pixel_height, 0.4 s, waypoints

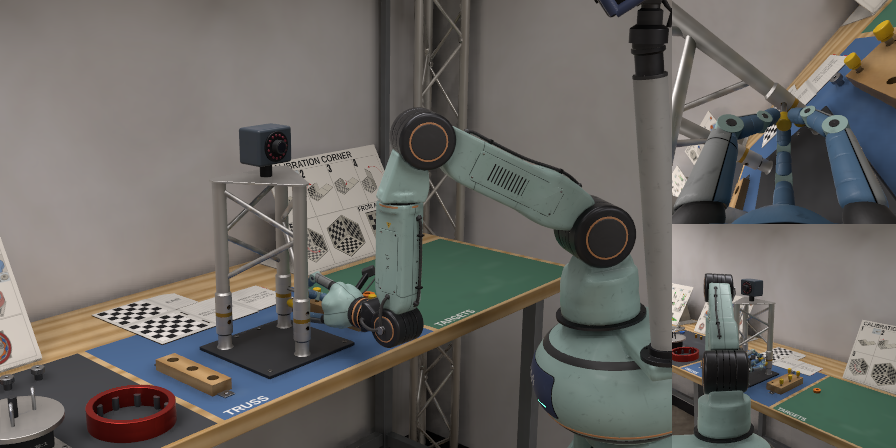R -67 604 1776, -70 -1 71, 12 99 12, 12, tips 0 -14 146, 12 7 146, -13 7 146. Base. Camera 698, 0 25 97, 100 1 0

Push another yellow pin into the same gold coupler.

R295289094500500500488t500512494i485492491m515491491 B500500500
